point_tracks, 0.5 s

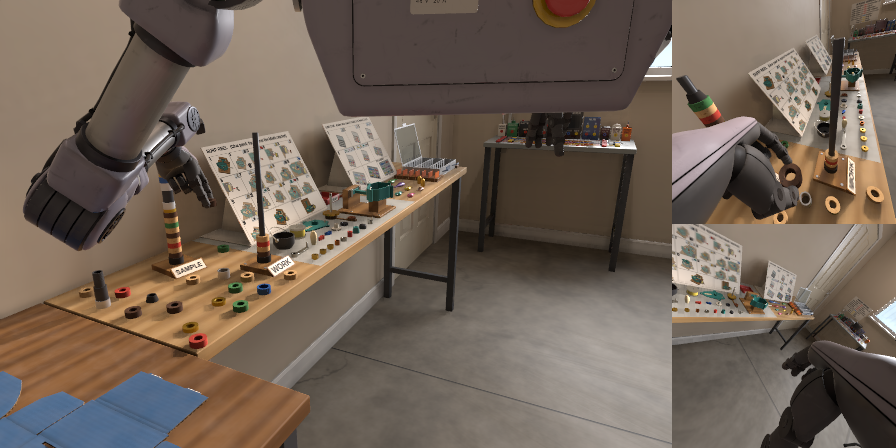R 412 -154 930, 2 95 30, 0 -30 95, 96, tips 15 -12 123, 26 105 124, 5 106 125, -16 106 122, -40 102 103. L -282 -53 1027, 39 86 33, 23 25 -94, 14, tips 14 -26 124, 22 -67 126, 5 -45 64, -12 -43 57, -28 -40 52. Base. Camera 445, -2 -95 -30
0: (552.1, 80.9, 0.894)
1: (558.2, 149.2, 0.875)
2: (533.3, 140.8, 0.986)
3: (0.015, -0.012, 0.123)
4: (0.026, 0.105, 0.124)
5: (0.005, 0.106, 0.125)
6: (-0.016, 0.106, 0.122)
7: (-0.040, 0.102, 0.103)
10: (177.5, 148.0, 0.988)
11: (204.8, 200.2, 1.011)
12: (205.2, 197.0, 1.043)
13: (0.014, -0.026, 0.124)
14: (0.022, -0.067, 0.126)
15: (0.005, -0.045, 0.064)
16: (-0.012, -0.043, 0.057)
17: (-0.028, -0.040, 0.052)
base: (0.000, 0.000, 0.000)

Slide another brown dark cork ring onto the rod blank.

0: (552.1, 80.8, 0.894)
1: (558.2, 149.1, 0.875)
2: (533.3, 140.7, 0.986)
10: (184.4, 89.6, 0.992)
11: (211.2, 142.7, 1.019)
12: (211.8, 141.9, 1.038)
13: (0.016, -0.029, 0.123)
14: (0.022, -0.062, 0.125)
15: (0.005, -0.044, 0.067)
16: (-0.012, -0.042, 0.059)
17: (-0.028, -0.039, 0.054)
